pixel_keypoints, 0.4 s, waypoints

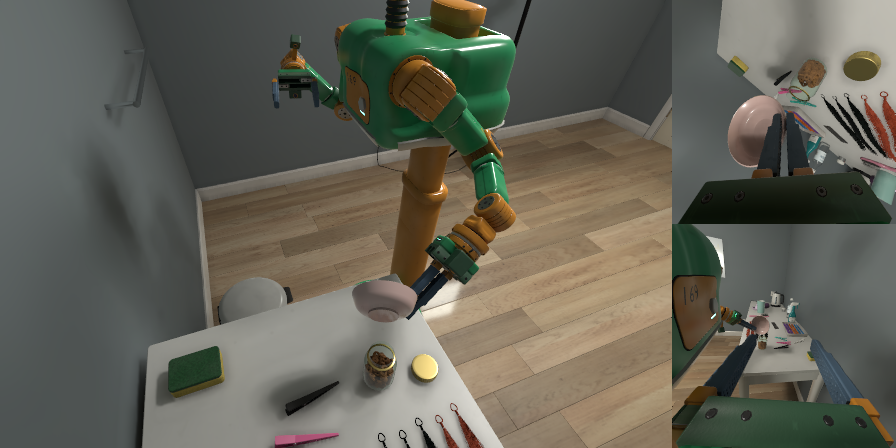R -91 -283 791, 12 72 -68, -99 7 -11, 80. L 122 148 597, -68 73 0, 73 67 11, 6. Camera 669, -1 -74 -68

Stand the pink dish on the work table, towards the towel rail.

R458284500 L610540520567611565560603556
